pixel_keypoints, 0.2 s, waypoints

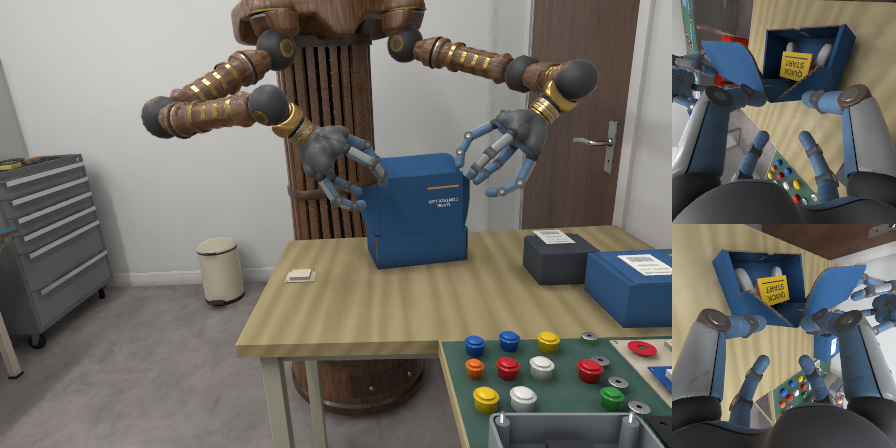R 73 -87 981, 75 55 37, 52 -13 -85, 76, tips 0 -47 179, 46 -1 178, 0 48 179, -47 0 179. L 327 -112 996, -66 69 29, 42 3 91, 76, tips 0 48 179, 47 0 179, 0 -48 179, -48 0 179. Base. Camera 440, -8 -95 -31

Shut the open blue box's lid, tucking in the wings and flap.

R493396507523447507548431500t500500500i501500500m500500500r500500500 L676371507636430507632419499t500500500i501499500m500500500r500500500 B500500500
